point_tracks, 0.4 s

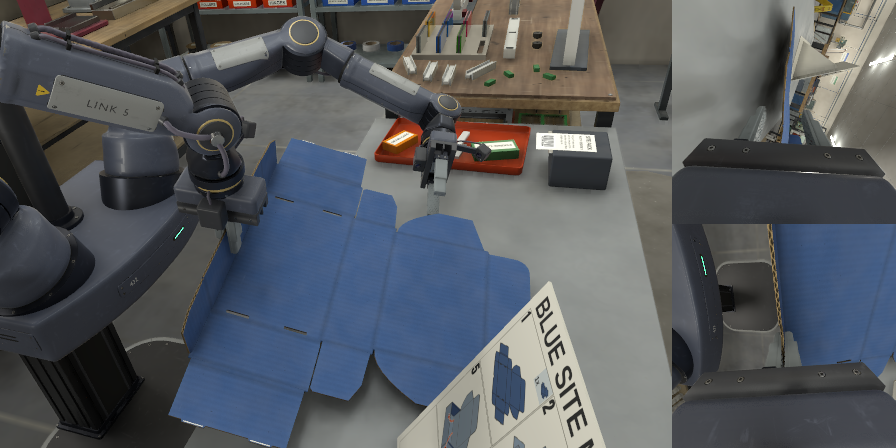R -153 27 786, -2 68 74, 98 17 -13, 2. L 177 -42 953, -15 79 -60, 5 -60 -80, 52. Base. Camera 618, -9 -82 -57
0: (218.5, 181.2, 0.698)
1: (222.5, 240.3, 0.788)
2: (237.2, 243.1, 0.785)
10: (437.5, 151.4, 1.025)
11: (439.4, 186.0, 0.924)
12: (431.4, 212.0, 0.981)
base: (0.000, 0.000, 0.000)

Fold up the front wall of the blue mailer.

0: (219.8, 182.0, 0.699)
1: (224.1, 241.0, 0.789)
2: (237.4, 243.5, 0.786)
10: (439.3, 173.2, 1.000)
11: (438.0, 205.4, 0.895)
12: (429.5, 232.6, 0.946)
